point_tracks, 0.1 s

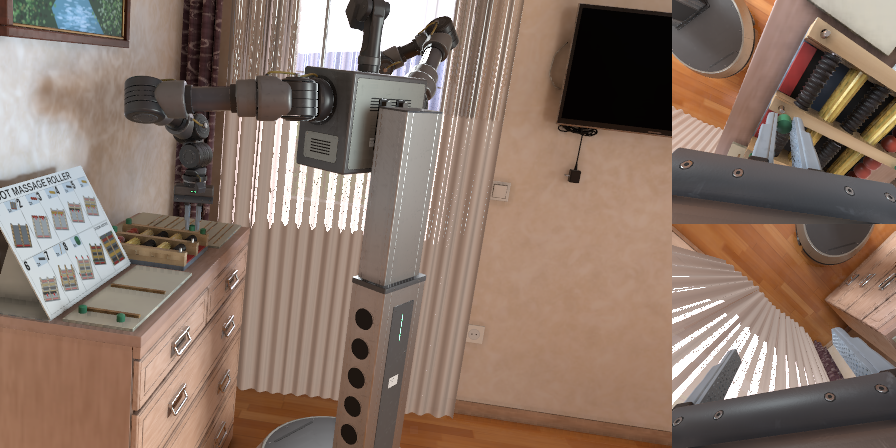R 125 -310 2375, -11 96 24, -64 12 -76, 110. L -423 4 1868, -11 96 24, -98 -6 -18, 17. Base. Camera 601, 11 -96 -24
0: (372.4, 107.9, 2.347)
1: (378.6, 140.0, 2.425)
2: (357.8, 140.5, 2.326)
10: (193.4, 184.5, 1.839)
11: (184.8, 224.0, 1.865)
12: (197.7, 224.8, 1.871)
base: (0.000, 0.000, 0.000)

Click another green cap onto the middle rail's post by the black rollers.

0: (372.5, 107.8, 2.346)
1: (378.6, 139.9, 2.424)
2: (357.9, 140.4, 2.325)
10: (194.2, 184.1, 1.842)
11: (188.6, 223.8, 1.870)
12: (195.6, 224.2, 1.873)
